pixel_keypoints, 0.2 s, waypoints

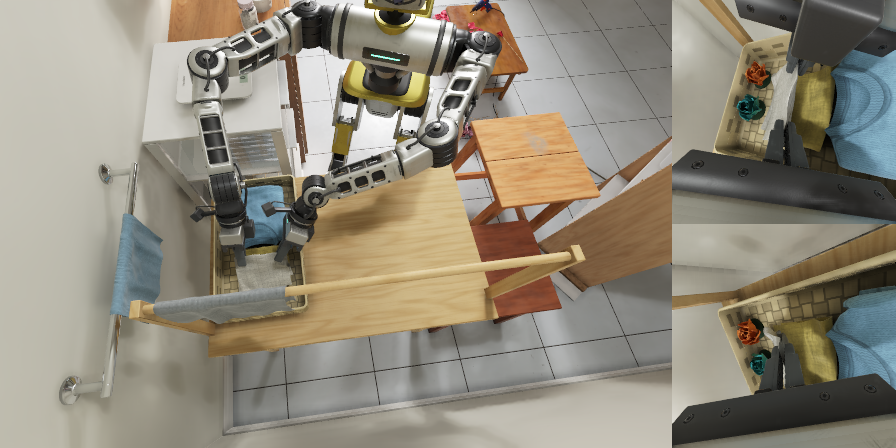R -240 91 842, 1 81 58, -11 -58 81, 5. L -145 81 846, -47 74 47, -11 -58 81, 4. Base. Camera 885, 0 -39 -92

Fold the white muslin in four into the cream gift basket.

R397501500406560507407546512 L461497500443543505443550514
